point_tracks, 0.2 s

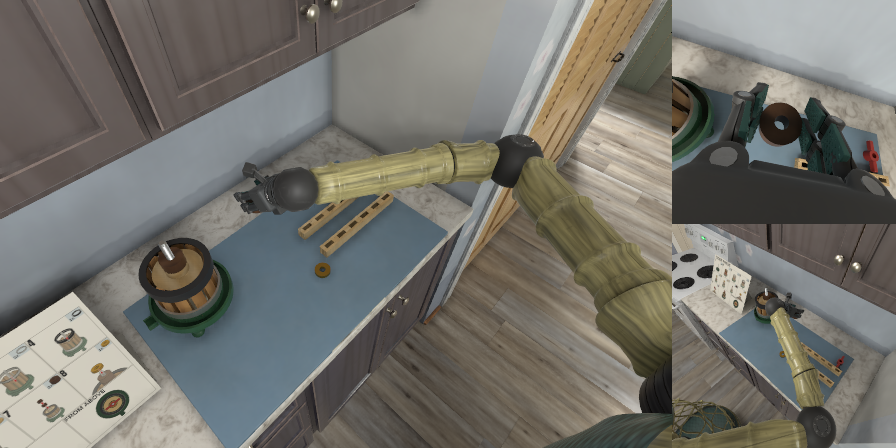R -201 -71 936, -54 -2 84, 70 -57 44, 50. Base. Camera 923, 0 -63 -78
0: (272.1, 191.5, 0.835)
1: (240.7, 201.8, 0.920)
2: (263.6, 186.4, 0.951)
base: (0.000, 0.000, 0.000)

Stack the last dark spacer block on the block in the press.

0: (253.5, 196.7, 0.793)
1: (224.1, 205.8, 0.881)
2: (245.3, 191.7, 0.907)
